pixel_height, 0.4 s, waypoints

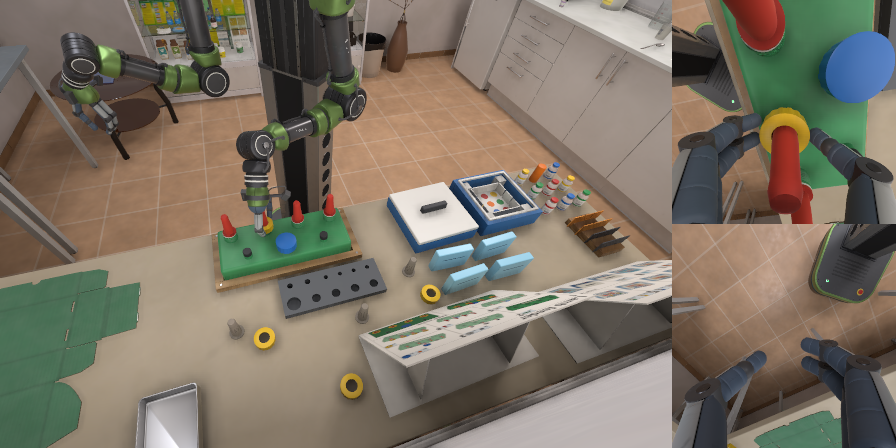R -712 602 856, 0 100 0, 99 0 -14, 37, tips 0 -28 146, 12 27 147, -12 26 147. L -183 720 579, 0 100 1, 1 1 -100, 51, tips 0 35 145, 12 -33 146, -12 -33 147. Base. Camera 814, 3 78 63, 100 -4 0

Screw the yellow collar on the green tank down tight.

R101126212500499501501t500499500i500500500m500500500 L263223095499387499503t500501500i500498500m500498500 B500500500
